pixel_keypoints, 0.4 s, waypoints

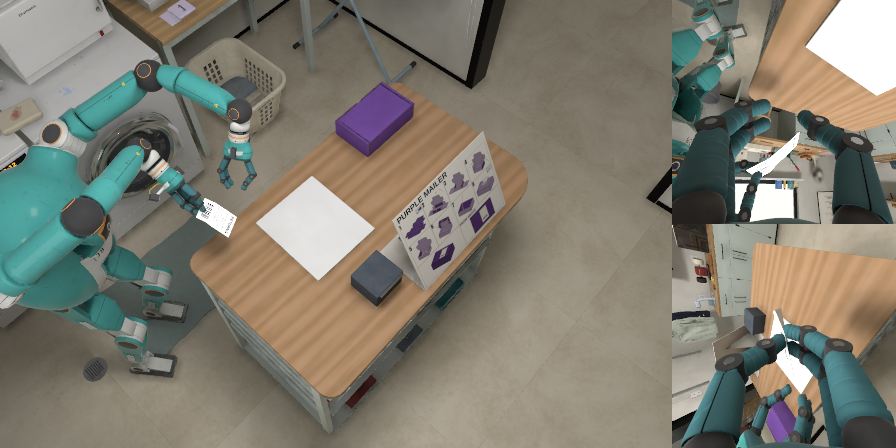R -394 -46 1703, 67 68 31, -57 20 80, 0, tips 0 -5 144, 12 6 146, -12 8 148. L -305 -123 1800, -12 86 49, 96 23 -17, 30, tips 0 24 145, 12 -23 146, -12 -23 146. Base. Camera 2575, -4 -48 -87

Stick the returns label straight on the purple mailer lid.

R334432500367474498363477502t500512494i500485492m500491496 L402385500410443499392436500t500500500i500500500m500500500 B506567397
